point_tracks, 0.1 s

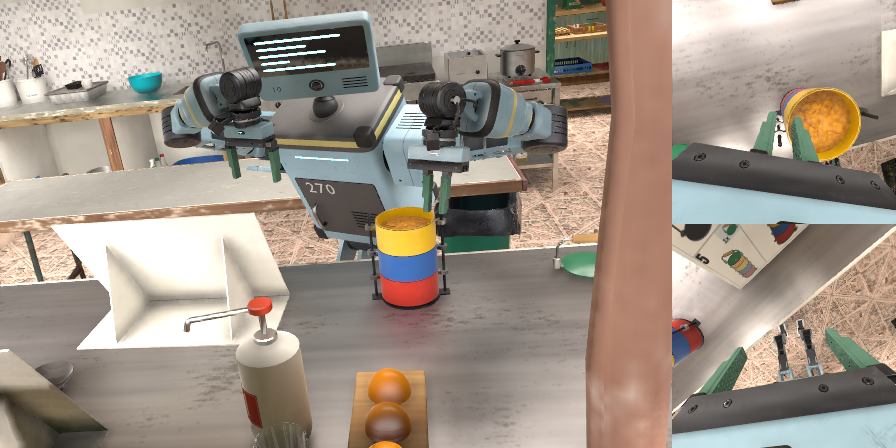R -186 -115 1412, 11 92 38, -85 -11 52, 110. L 197 -34 1206, -3 98 19, -86 -12 50, 22. Base. Camera 659, -11 -92 -38
0: (246.4, 123.1, 1.366)
1: (277.4, 175.7, 1.378)
2: (233.9, 171.9, 1.446)
10: (438.2, 145.0, 1.183)
11: (424.6, 204.6, 1.216)
12: (444.2, 206.9, 1.196)
base: (0.000, 0.000, 0.000)

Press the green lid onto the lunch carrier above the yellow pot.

0: (246.5, 123.1, 1.366)
1: (277.4, 175.6, 1.378)
2: (234.0, 171.8, 1.446)
10: (450.6, 129.0, 1.172)
11: (438.4, 190.4, 1.202)
12: (461.7, 190.9, 1.187)
